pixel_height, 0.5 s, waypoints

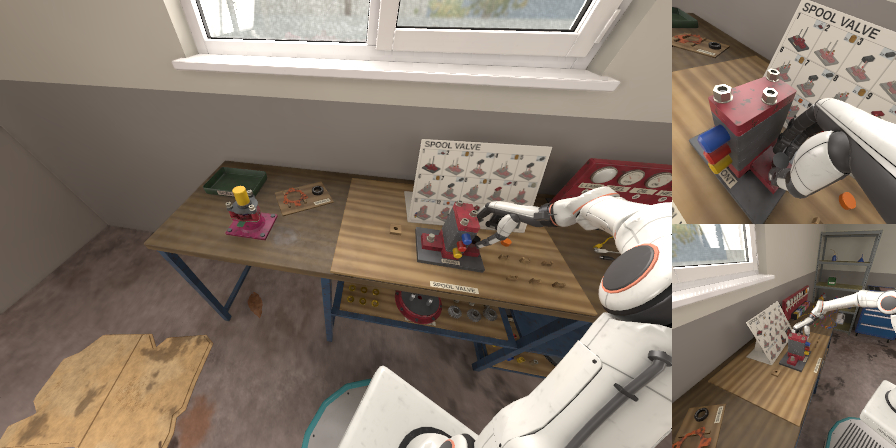R 482 593 492, -31 95 -7, -18 1 98, 22, tips 22 43 177, 33 85 178, 9 86 178, -14 61 80, -31 59 72. Base. Camera 687, 0 73 69, 100 0 0

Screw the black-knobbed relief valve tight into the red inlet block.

R475238088500537499486t501514497i499495499m499496498r500500500l501499501 B500500500
